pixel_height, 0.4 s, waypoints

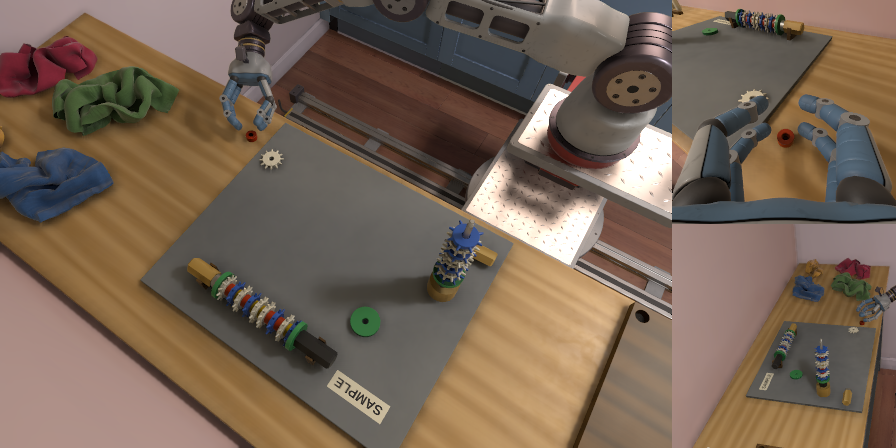R -225 796 690, -5 42 -90, -100 0 6, 33, tips 18 -24 147, 18 24 146, -18 25 147, -18 -24 147. Base. Camera 853, -3 88 47, 100 4 0

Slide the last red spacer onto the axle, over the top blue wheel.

R249130026503500500501t500500500i500500500m500500500r500500500 B500500500
